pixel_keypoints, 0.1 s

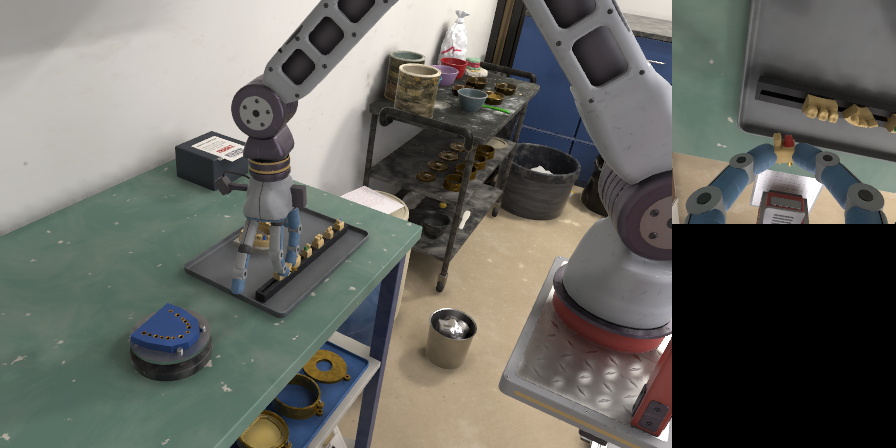R -95 59 884, 1 88 47, 28 -45 85, 126, tips 18 -101 129, 18 103 128, -18 13 147, -18 -13 147. Camera 588, 9 -85 -52

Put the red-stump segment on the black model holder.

R427442488418586470440522485t500500500i500500499m500484493r500516493
